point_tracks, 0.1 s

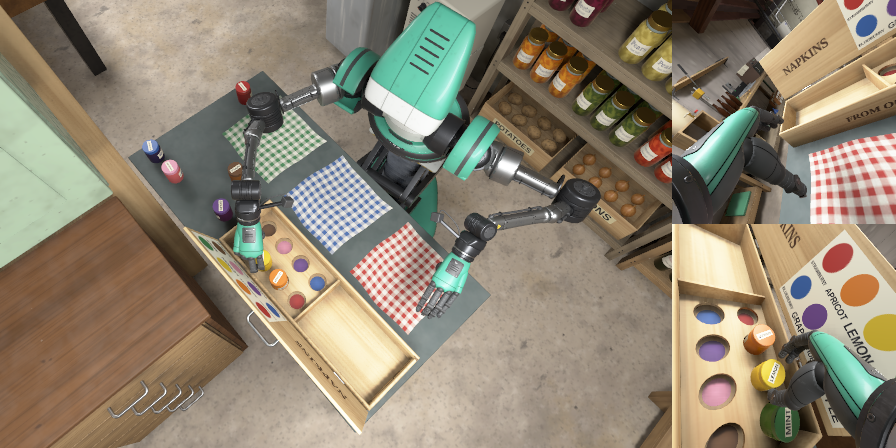R -215 87 1213, -5 38 92, 1 92 -38, 51, tips 16 12 125, 24 79 125, 6 78 125, -10 42 57, -22 41 52. L 244 182 1136, -23 61 75, 47 -61 64, 96, tips 15 12 123, 21 -106 124, 4 -106 125, -13 -107 122, -28 -104 102. Base. Camera 1264, 5 -37 -93
0: (252.8, 239.1, 1.103)
1: (259.0, 242.1, 1.227)
2: (257.6, 266.2, 1.200)
3: (0.016, 0.012, 0.125)
4: (0.024, 0.079, 0.125)
5: (0.006, 0.078, 0.125)
6: (-0.010, 0.042, 0.057)
7: (-0.022, 0.041, 0.052)
10: (447.5, 267.7, 1.045)
11: (435.1, 277.0, 1.173)
12: (420.2, 308.3, 1.099)
13: (0.015, 0.012, 0.123)
14: (0.021, -0.106, 0.124)
15: (0.004, -0.106, 0.125)
16: (-0.013, -0.107, 0.122)
17: (-0.028, -0.104, 0.102)
base: (0.000, 0.000, 0.000)

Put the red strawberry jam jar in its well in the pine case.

0: (252.8, 238.6, 1.097)
1: (259.0, 241.7, 1.221)
2: (257.6, 265.6, 1.195)
3: (0.015, 0.014, 0.125)
5: (0.006, 0.080, 0.125)
6: (-0.010, 0.040, 0.061)
7: (-0.021, 0.039, 0.058)
10: (447.5, 267.6, 1.045)
11: (435.1, 276.9, 1.173)
12: (420.2, 308.2, 1.099)
